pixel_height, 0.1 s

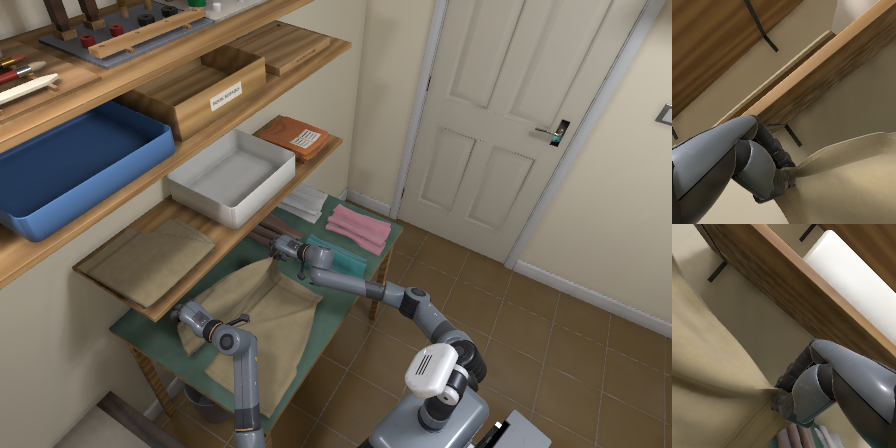R -157 1207 1031, -53 79 31, -69 -61 38, 0, tips 17 30 123, 23 46 123, 6 48 125, -13 48 121. L -387 1124 710, -63 68 37, 59 73 -33, 0, tips 15 -31 123, 23 -46 123, 6 -46 124, -13 -48 121. Base. Camera 1365, 5 71 70, 100 -7 0

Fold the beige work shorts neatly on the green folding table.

R276254161500500500500t504532487i499483491m500490494r500500500 L189316245499500498500t505468486i499517492m500508495r500500500 B500500500
